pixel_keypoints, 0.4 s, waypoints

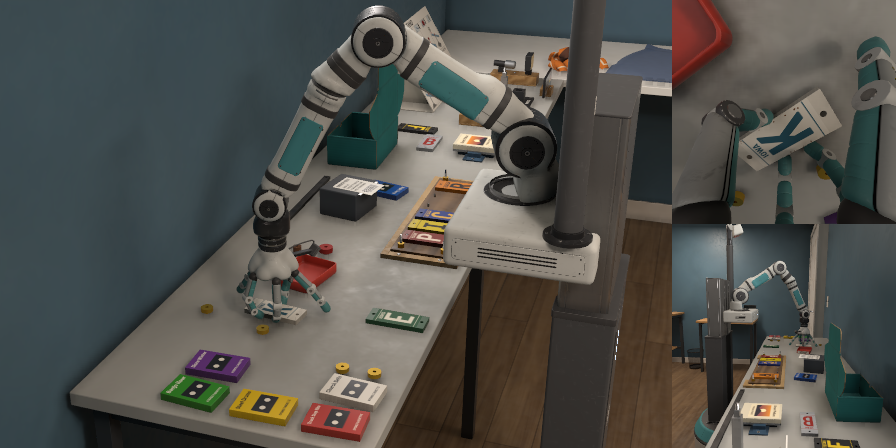R -132 182 2154, 1 91 42, -43 38 -82, 53, tips 0 -34 146, 106 -35 135, 18 29 145, -19 29 146, -104 -34 137. Base. Camera 1078, -1 -91 -42

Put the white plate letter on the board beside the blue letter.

R436542498444608495432626501t500516494i491503507m496488496r506487495l508502505
